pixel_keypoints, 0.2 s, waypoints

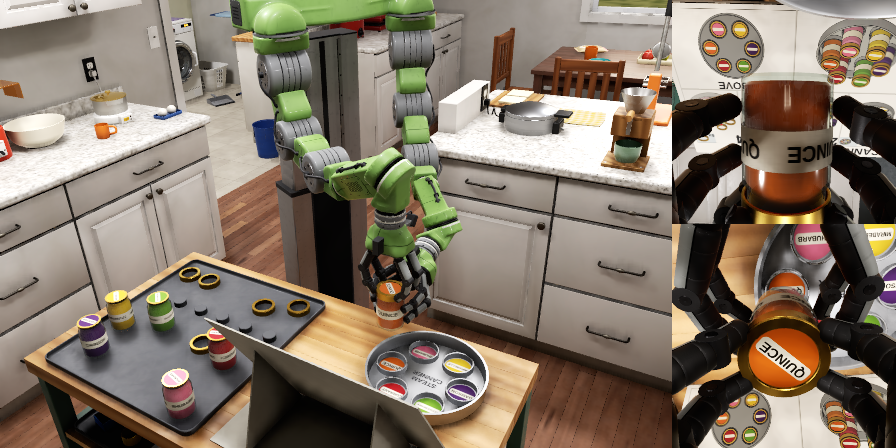R 111 130 1199, 5 88 47, 80 25 -55, 40, tips 18 -28 146, 18 28 145, -18 28 145, -18 -28 145. L 115 172 1228, -52 68 -51, 82 23 -52, 55, tips 18 37 146, 18 -34 146, -18 -34 146, -18 37 147. Base. Camera 883, -5 -89 -46

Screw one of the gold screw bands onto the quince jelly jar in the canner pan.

R553516499544587496562597503t500529488i504459480m504458479r504540481 L579558501571629499537612501t500503500i500495500m500495500r500503499 B500500500
